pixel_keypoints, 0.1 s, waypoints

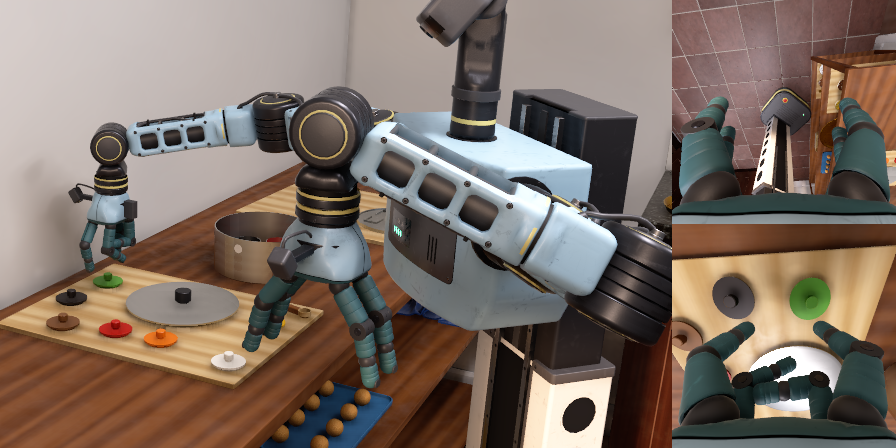R -412 68 1933, -6 95 31, 43 -25 87, 60, tips 19 -38 131, 19 38 131, -19 -19 83, -19 6 118. L -16 122 1023, -6 95 31, -87 -20 45, 112, tips 19 66 131, 19 -66 131, -19 -66 131, -19 66 131. Base. Camera 1536, 6 -95 -30

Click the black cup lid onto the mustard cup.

R251478481238585479264562484t500500500i500500500m500498502r500505497 L490511500426660500542712500 B500501500
